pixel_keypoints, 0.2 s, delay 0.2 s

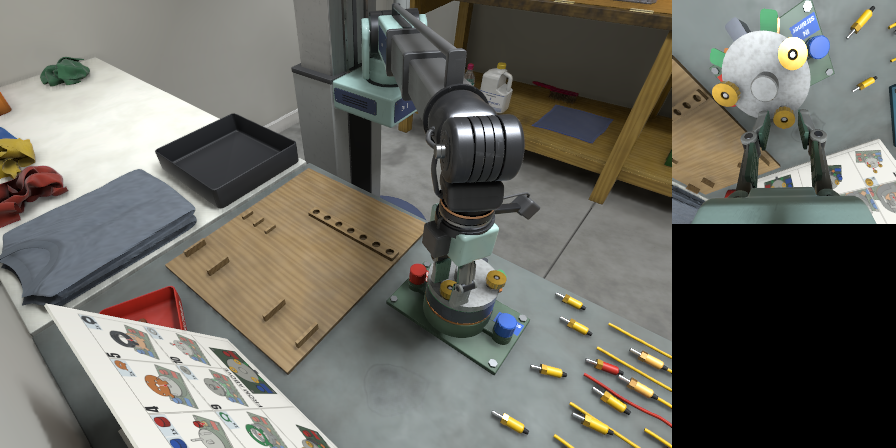R 166 88 568, 6 73 68, 35 62 -70, 36. Camera 581, -6 -73 -68

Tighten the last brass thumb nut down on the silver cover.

R626495494603567492623606498
